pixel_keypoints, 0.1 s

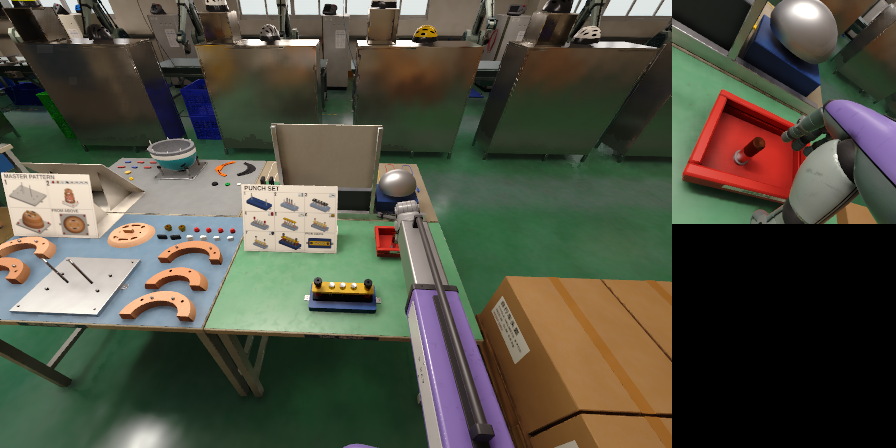R 254 38 1075, 0 75 66, 34 -62 71, 76, tips 15 2 122, 21 93 122, 4 93 123, -13 93 120, -28 93 103. Base. Camera 894, 0 -75 -66

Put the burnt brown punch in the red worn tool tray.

R568482457560531454565505465t500497500i500502499m500503500r500502500l500501500 B500500500
